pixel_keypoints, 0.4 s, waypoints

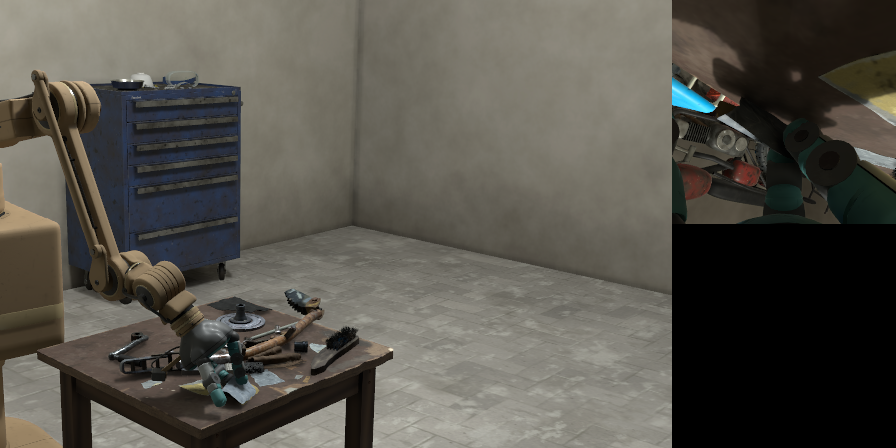R -186 283 1604, 62 79 2, 23 -21 95, 48, tips 0 -81 120, 10 6 120, -10 6 120. Camera 1262, 3 -98 -22

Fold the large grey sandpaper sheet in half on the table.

R357654500390743497404719503i508505504m492505504
